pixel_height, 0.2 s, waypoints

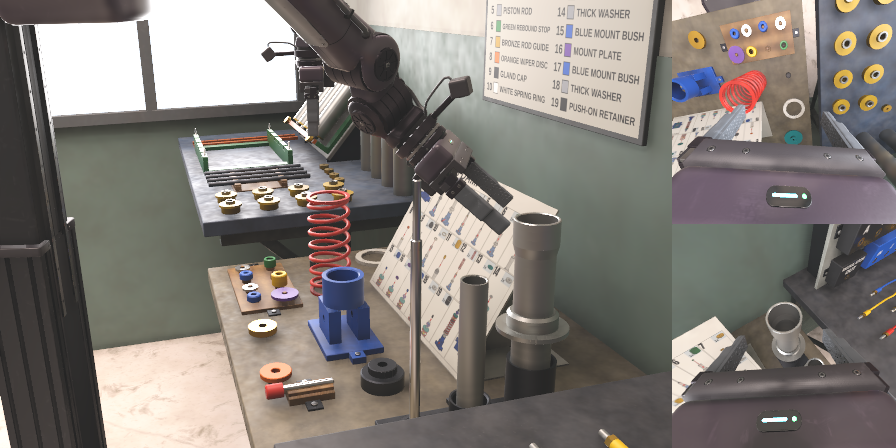R 207 272 870, 74 64 -20, -26 -1 -97, 110. L -52 254 1425, 0 100 0, -1 0 100, 110. Base. Camera 575, -1 31 95, 100 3 0

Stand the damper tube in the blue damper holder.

R506236267500500500466 L313124321
